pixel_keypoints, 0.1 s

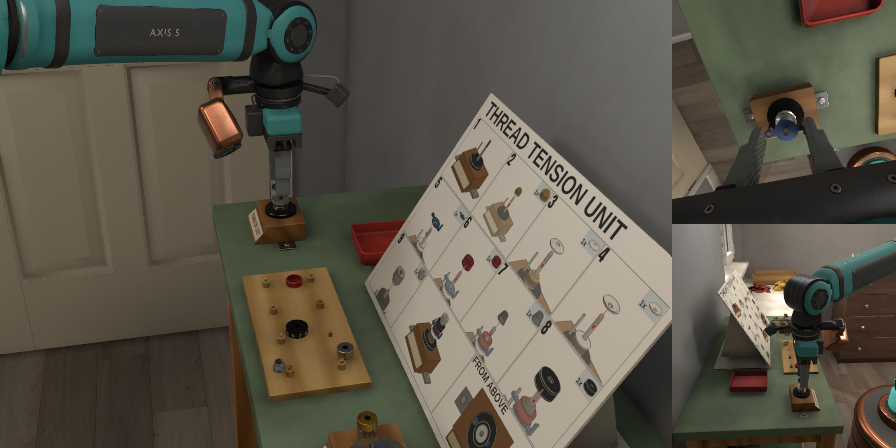R -82 -65 1172, -2 86 50, 23 50 -84, 41. Camera 616, 2 -86 -50

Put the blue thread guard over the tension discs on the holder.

R442326504440427502447453506
